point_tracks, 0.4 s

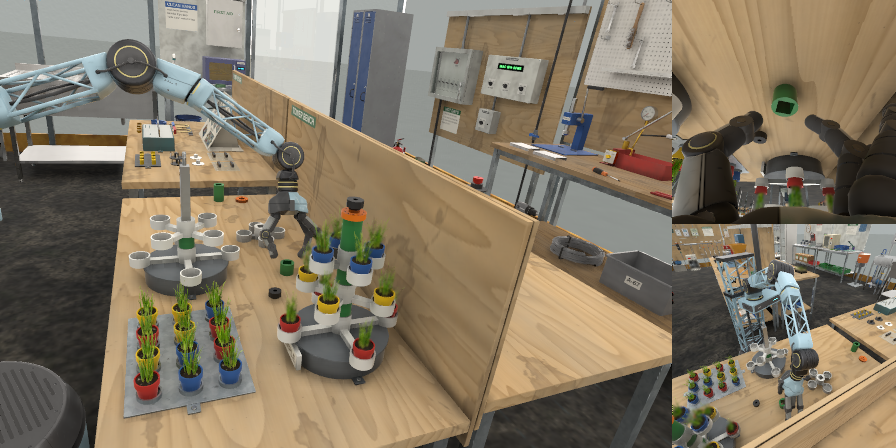R -143 80 1311, -1 100 5, 96 -1 30, 58, tips 0 -41 176, 30 124 157, 0 39 178, -30 125 157. Camera 1408, 10 -92 -37
0: (286.9, 209.6, 1.305)
1: (273.7, 250.4, 1.300)
2: (299.5, 249.8, 1.323)
3: (0.000, -0.041, 0.176)
4: (0.030, 0.124, 0.157)
5: (0.000, 0.039, 0.178)
6: (-0.030, 0.125, 0.157)

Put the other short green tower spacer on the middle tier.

0: (286.7, 211.1, 1.307)
1: (273.9, 252.0, 1.302)
2: (299.6, 251.1, 1.324)
